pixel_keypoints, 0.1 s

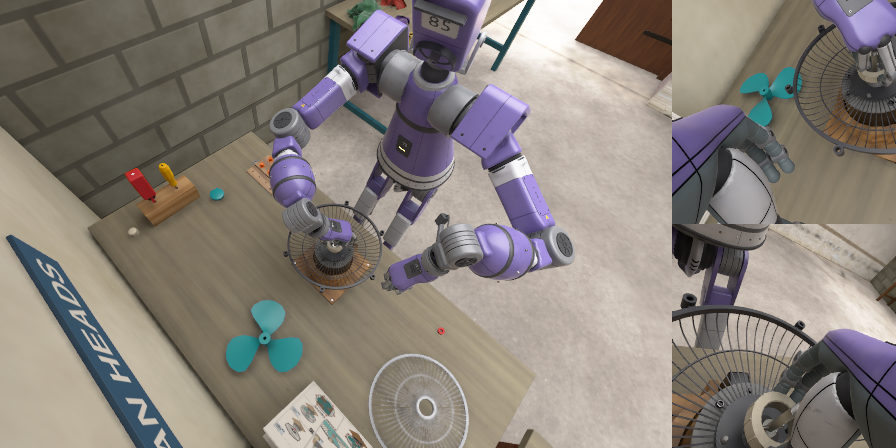R -1 54 964, -8 50 86, 98 -11 15, 46, tips 15 15 124, 24 76 126, 6 75 125, -10 43 56. L 174 143 808, 17 44 88, 96 -26 -6, 46, tips 15 -16 124, 24 -77 126, 6 -77 126, -10 -40 66. Base. Camera 1040, 8 -50 -86

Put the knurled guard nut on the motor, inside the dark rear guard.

R502499513490529513506526511t502525495i499487498m500488496r500499501 L568559500580577500552588500t500500500i500500500m500500500r500500499
